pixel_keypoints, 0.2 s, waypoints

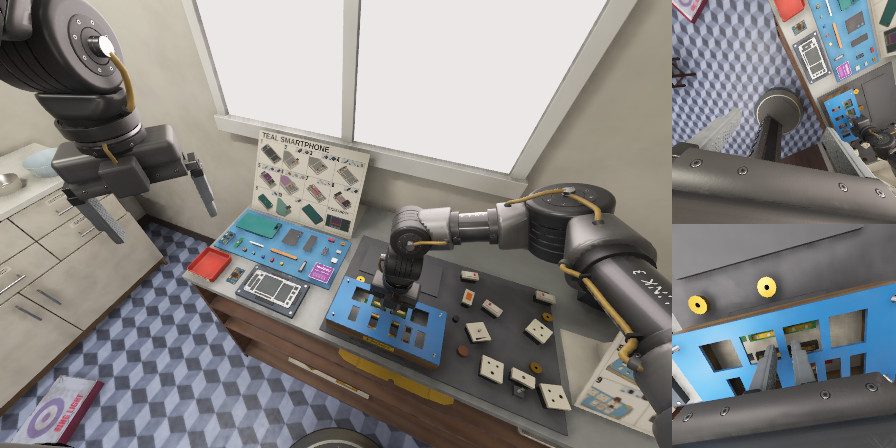R 141 222 714, 0 69 72, 92 28 -27, 20. L -239 -6 377, 0 69 72, 90 -31 29, 110. Base. Camera 1536, 0 -69 -72

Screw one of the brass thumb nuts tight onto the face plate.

R560582487543614490561624487 L280376498
